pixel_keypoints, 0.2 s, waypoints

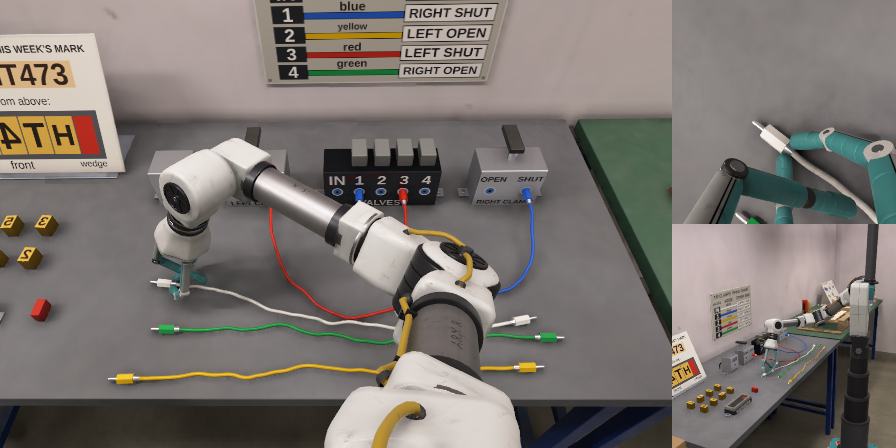R -301 107 859, -38 55 75, 92 31 24, 39, tips 0 53 154, 11 7 199, -10 6 199. Base. Camera 1594, -2 -63 -78

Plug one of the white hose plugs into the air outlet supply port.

R344537502325581504347591499t500500500i486492496m514492496 B500500500
